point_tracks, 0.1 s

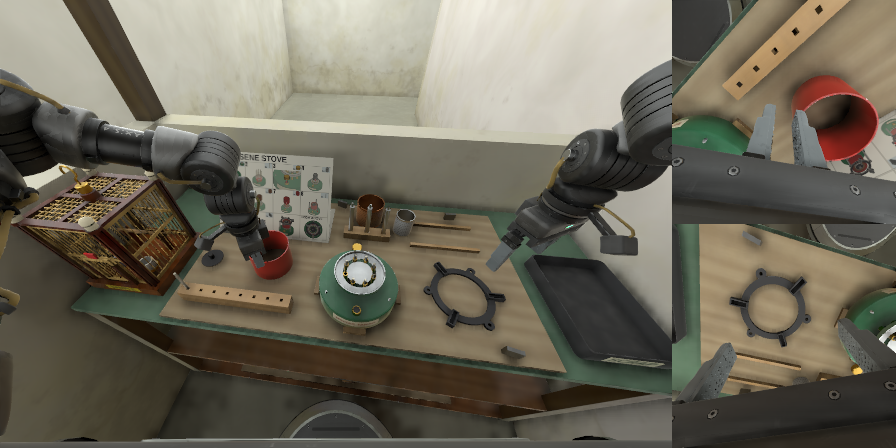R 359 62 444, 0 70 71, -94 25 -24, 110. L -203 91 584, 0 70 71, -49 -62 62, 20. Base. Head 0 45. Camera 652, 0 -70 -71
0: (559.3, 209.1, 0.359)
1: (539.7, 245.2, 0.460)
2: (490.9, 263.7, 0.429)
10: (243.4, 226.1, 0.498)
11: (255.0, 252.7, 0.596)
12: (259.1, 263.6, 0.572)
base: (0.000, 0.000, 0.000)
head: (-0.002, 0.789)

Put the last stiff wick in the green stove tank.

0: (559.1, 209.1, 0.359)
1: (539.6, 245.2, 0.460)
2: (490.8, 263.7, 0.429)
10: (209.9, 229.1, 0.498)
11: (226.6, 255.4, 0.595)
12: (229.6, 266.4, 0.570)
